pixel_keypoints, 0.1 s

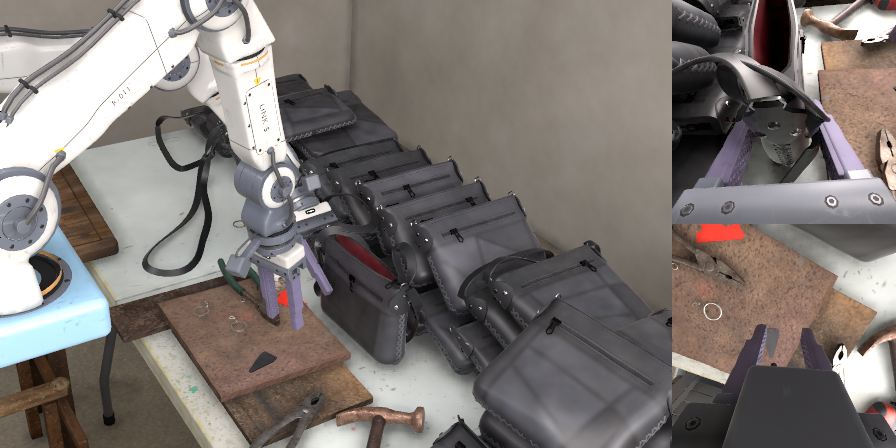R -77 137 1341, 8 81 58, 78 32 -54, 38. L 10 94 1471, 47 83 -31, -82 28 -50, 55. Camera 898, 3 -86 -50

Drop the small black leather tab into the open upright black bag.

R432580522419666513448687515 L472494500497589507513579493
